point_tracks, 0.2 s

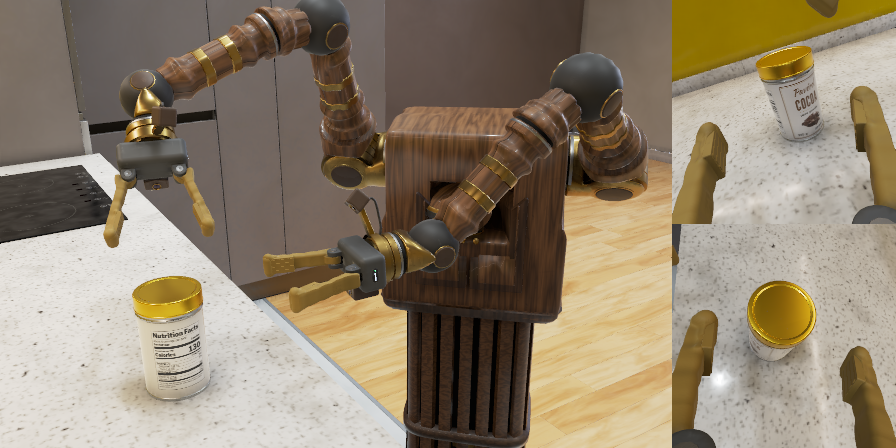R -218 7 840, 20 87 -44, -97 11 -22, 100. L -64 72 853, -93 20 -31, -36 -30 88, 100. Camera 467, -3 -94 -34
0: (151.1, 148.9, 0.893)
1: (208.1, 223.5, 0.853)
2: (108.7, 234.7, 0.827)
10: (371.2, 259.3, 0.891)
11: (270.8, 263.0, 0.906)
12: (299.2, 299.1, 0.800)

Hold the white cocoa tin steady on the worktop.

0: (151.2, 149.0, 0.893)
1: (208.2, 223.6, 0.853)
2: (108.7, 234.8, 0.827)
10: (371.5, 271.9, 0.897)
11: (271.9, 275.4, 0.913)
12: (300.2, 312.8, 0.807)
